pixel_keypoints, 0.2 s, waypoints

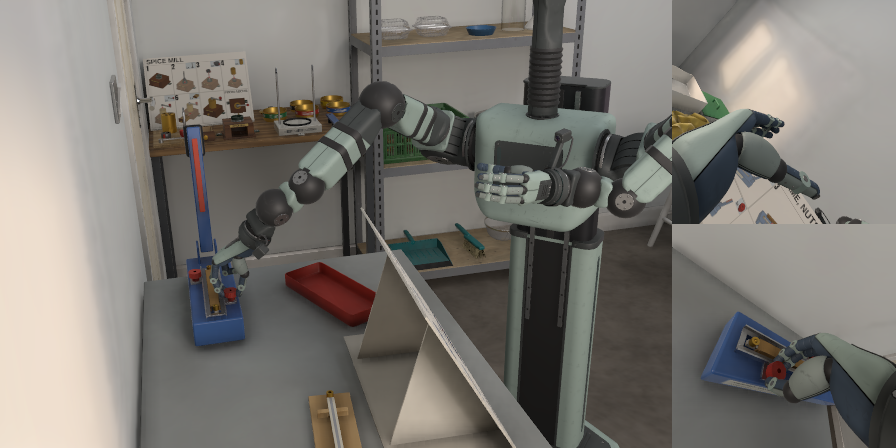R -205 131 1505, 4 92 38, -97 -6 23, 18, tips 14 25 104, 20 56 105, 5 55 105, -9 34 51. L 240 -83 1250, -97 -20 12, 18 -28 94, 81, tips 13 10 103, 18 -89 104, 3 -89 105, -11 -90 102. Base. Camera 755, -4 -93 -37

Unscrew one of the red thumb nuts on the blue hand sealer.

R390517500401600504389603495t500520492i498487496m500491497r500500499 L718444500645414500645434500 B500500500
